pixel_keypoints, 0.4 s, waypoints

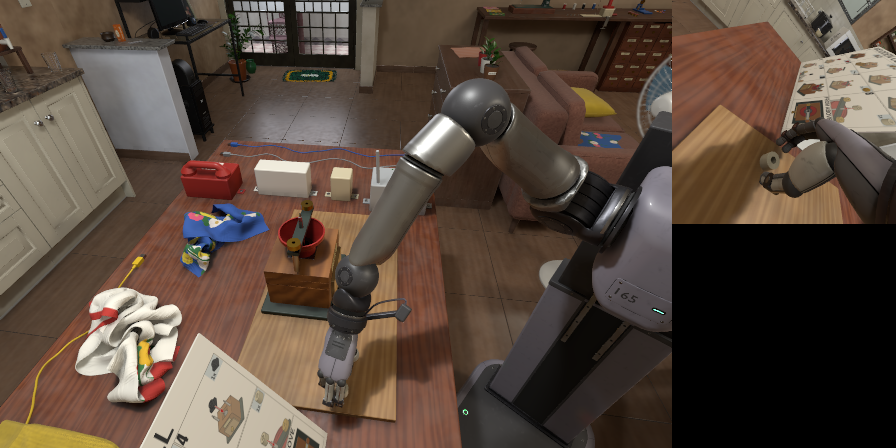R 11 277 605, 2 76 65, -39 60 -70, 38, tips 13 13 104, 20 65 105, 6 64 105, -8 34 56. Base. Camera 1501, -1 -76 -65

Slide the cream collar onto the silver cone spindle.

R505688512511720510499766511t500500500i500500500m500500500r500500499
